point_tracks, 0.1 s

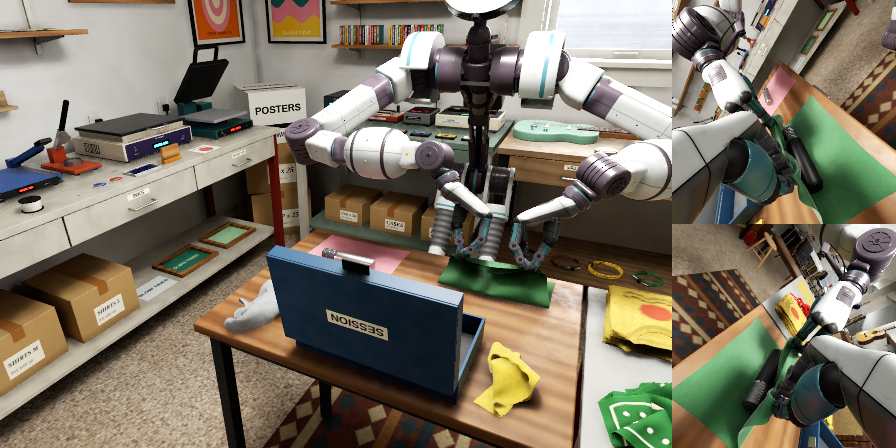R 330 65 1160, -17 98 5, 89 17 -43, 0, tips 22 47 154, 32 63 155, 6 58 153. L 468 92 1100, -16 99 5, 89 17 -43, 0, tips 21 -48 154, 31 -65 155, 6 -62 154. Base. Camera 1456, -2 -91 -42
0: (473.3, 202.0, 1.154)
1: (460.7, 247.7, 1.164)
2: (468.6, 249.3, 1.155)
3: (0.022, 0.047, 0.154)
4: (0.032, 0.063, 0.155)
5: (0.006, 0.058, 0.153)
10: (538.0, 211.9, 1.094)
11: (533.2, 261.7, 1.096)
12: (524.3, 260.0, 1.104)
13: (0.021, -0.048, 0.154)
14: (0.031, -0.065, 0.155)
15: (0.006, -0.062, 0.154)
base: (0.000, 0.000, 0.000)

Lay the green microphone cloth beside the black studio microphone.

0: (473.4, 202.4, 1.158)
1: (460.9, 247.9, 1.167)
2: (468.8, 249.5, 1.158)
3: (0.023, 0.071, 0.146)
4: (0.029, 0.048, 0.149)
5: (0.007, 0.055, 0.152)
10: (538.1, 212.1, 1.098)
11: (533.2, 261.7, 1.099)
12: (524.4, 260.0, 1.108)
13: (0.023, -0.069, 0.146)
14: (0.029, -0.050, 0.149)
15: (0.007, -0.056, 0.152)
